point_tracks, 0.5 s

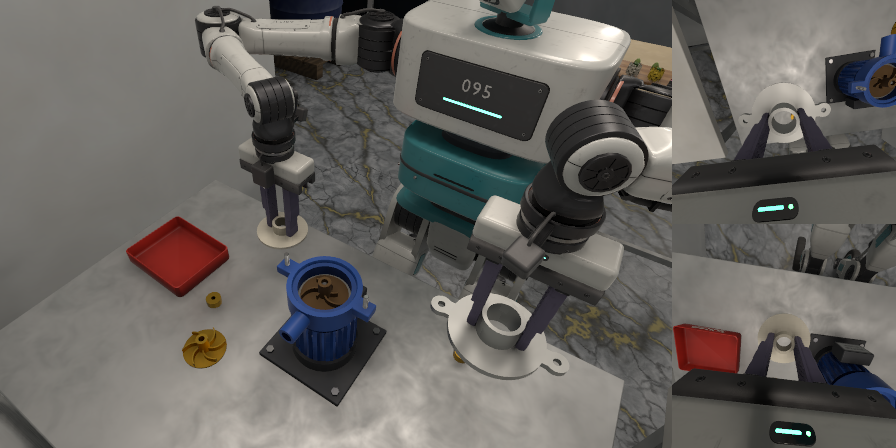R -103 0 818, -2 72 70, 83 40 -39, 36. L 202 124 524, -2 72 70, -83 -40 38, 51. Base. Camera 708, 2 -72 -69
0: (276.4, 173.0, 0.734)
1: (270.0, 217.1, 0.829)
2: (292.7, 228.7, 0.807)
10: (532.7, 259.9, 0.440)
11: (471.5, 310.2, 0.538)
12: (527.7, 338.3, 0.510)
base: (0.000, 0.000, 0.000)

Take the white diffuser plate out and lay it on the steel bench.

0: (277.7, 210.7, 0.813)
1: (278.1, 250.7, 0.901)
2: (285.7, 254.8, 0.893)
10: (532.9, 259.3, 0.440)
11: (475.5, 311.6, 0.535)
12: (523.7, 335.8, 0.512)
